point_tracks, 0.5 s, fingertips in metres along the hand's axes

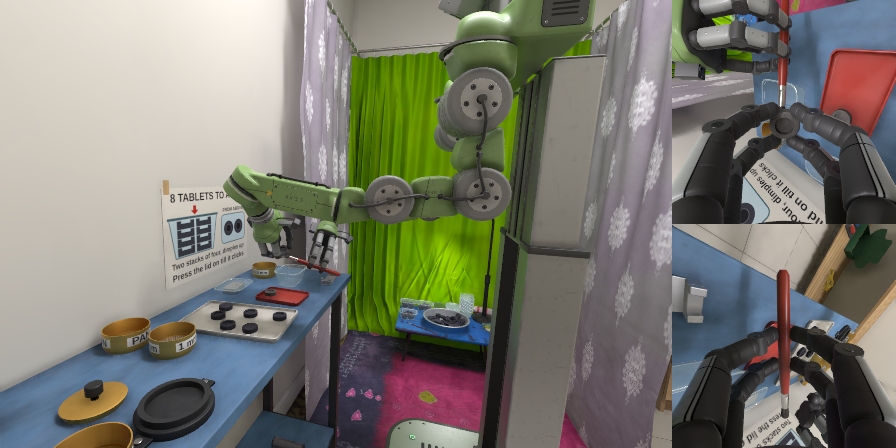R -56 121 931, -21 79 -58, 30 -51 -81, 7, tips 18 -11 146, 18 12 146, -18 12 146, -18 -12 146. L -152 70 883, 17 61 78, -21 79 -57, 10, tips 19 13 145, 18 -13 146, -18 -10 145, -18 11 145. Base. Camera 338, 3 -99 -15
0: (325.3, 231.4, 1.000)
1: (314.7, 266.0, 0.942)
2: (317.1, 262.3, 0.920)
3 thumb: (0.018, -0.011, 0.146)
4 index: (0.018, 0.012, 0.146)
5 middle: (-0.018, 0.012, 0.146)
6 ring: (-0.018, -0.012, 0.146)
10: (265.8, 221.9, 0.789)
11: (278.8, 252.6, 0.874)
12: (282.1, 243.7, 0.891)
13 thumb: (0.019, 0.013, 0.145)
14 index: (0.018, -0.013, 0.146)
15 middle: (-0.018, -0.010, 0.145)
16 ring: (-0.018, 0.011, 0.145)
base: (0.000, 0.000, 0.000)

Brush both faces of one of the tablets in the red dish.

0: (323.9, 229.1, 0.989)
1: (313.5, 263.5, 0.928)
2: (315.2, 260.7, 0.912)
3 thumb: (0.018, 0.005, 0.138)
4 index: (0.018, -0.011, 0.134)
5 middle: (-0.018, -0.011, 0.134)
6 ring: (-0.018, 0.011, 0.135)
10: (265.8, 221.9, 0.789)
11: (279.4, 251.1, 0.877)
12: (281.6, 245.1, 0.888)
13 thumb: (0.018, 0.006, 0.142)
14 index: (0.019, -0.001, 0.140)
15 middle: (-0.017, -0.005, 0.143)
16 ring: (-0.017, 0.004, 0.143)
